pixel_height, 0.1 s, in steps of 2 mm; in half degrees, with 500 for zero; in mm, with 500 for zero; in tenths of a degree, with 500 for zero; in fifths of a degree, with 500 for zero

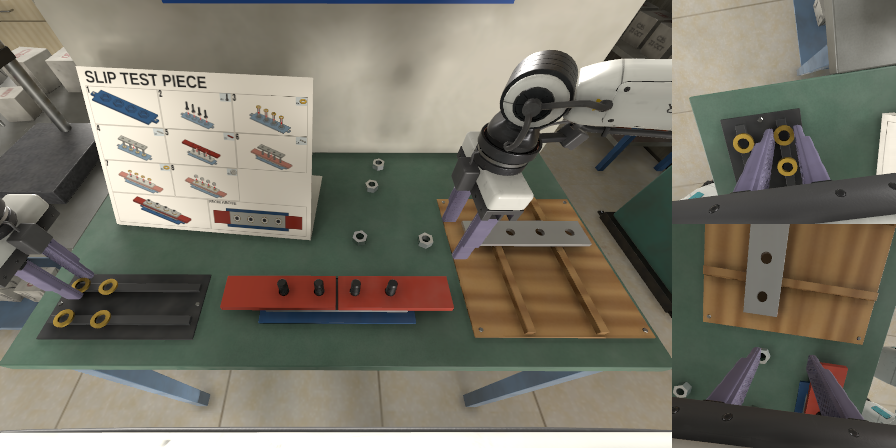R 210 416 296, -1 100 0, 0 0 -100, 68. L -464 479 233, 0 100 0, 1 0 100, 29. Base. Head 0 53. Camera 1303, 0 80 61, 100 0 0

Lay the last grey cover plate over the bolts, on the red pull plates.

R485228439500500499500 L076282412500500500471
